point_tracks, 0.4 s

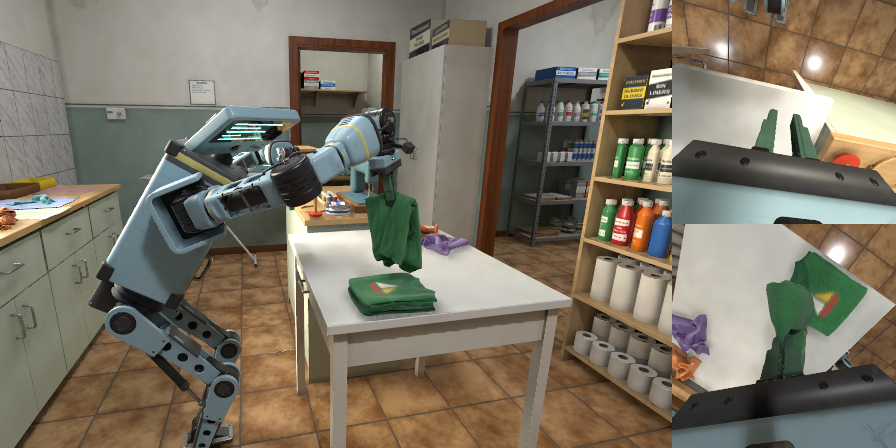R 158 -81 1085, 21 93 30, -51 37 -78, 4. L -183 -72 1562, 0 97 25, -23 -24 94, 20. Base. Camera 1291, 1 -97 -25
0: (383.1, 153.4, 1.049)
1: (391.9, 193.5, 1.094)
2: (388.6, 196.1, 1.075)
10: (289.6, 176.5, 1.532)
11: (290.0, 204.7, 1.581)
12: (291.1, 206.6, 1.543)
base: (0.000, 0.000, 0.000)

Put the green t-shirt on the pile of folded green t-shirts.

0: (386.9, 154.3, 1.025)
1: (397.9, 194.9, 1.068)
2: (393.6, 197.4, 1.056)
10: (289.7, 176.5, 1.532)
11: (290.0, 204.7, 1.581)
12: (291.1, 206.6, 1.543)
